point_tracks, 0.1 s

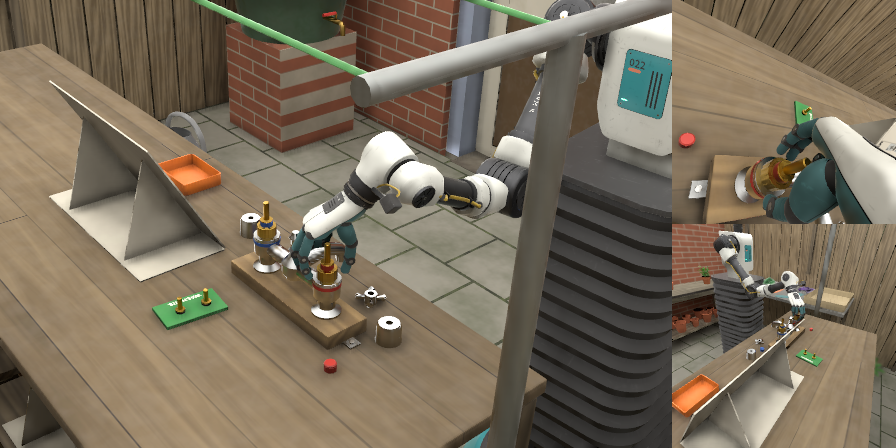R -17 76 1497, -2 86 51, -98 8 -16, 49, tips 15 15 124, 24 79 125, 6 79 125, -10 40 66, -21 39 59. Base. Camera 949, 2 -86 -51
0: (326.1, 206.8, 1.435)
1: (345.1, 265.5, 1.502)
2: (305.5, 269.0, 1.491)
3: (0.015, 0.015, 0.124)
4: (0.024, 0.079, 0.125)
5: (0.006, 0.079, 0.125)
6: (-0.010, 0.040, 0.066)
7: (-0.021, 0.039, 0.059)
base: (0.000, 0.000, 0.000)

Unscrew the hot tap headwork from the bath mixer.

0: (326.3, 206.9, 1.434)
1: (344.7, 265.8, 1.501)
2: (306.1, 269.2, 1.491)
3: (0.015, 0.018, 0.124)
4: (0.024, 0.076, 0.125)
5: (0.006, 0.076, 0.125)
7: (-0.021, 0.039, 0.060)
